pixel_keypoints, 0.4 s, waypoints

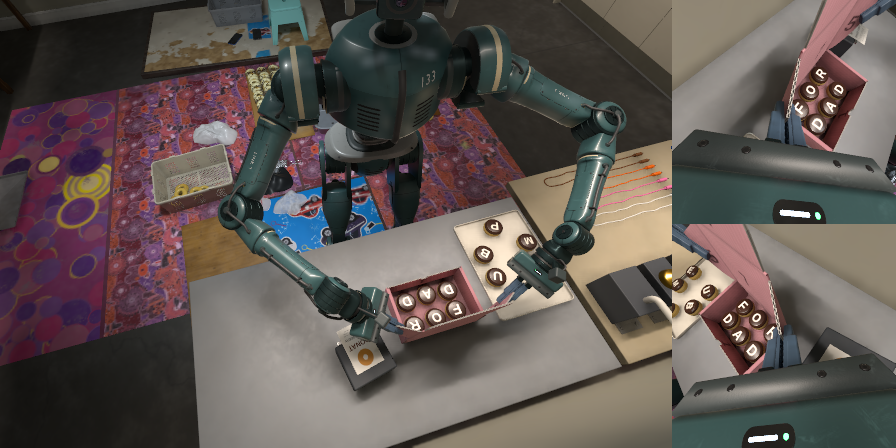R 146 247 766, 74 48 47, -30 86 -40, 2. L 415 188 800, -55 75 37, -68 -66 32, 2. Base. Camera 946, -2 -48 -88

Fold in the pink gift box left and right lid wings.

R532596534563637514560644519 L683540522655600507661603512 B500500500
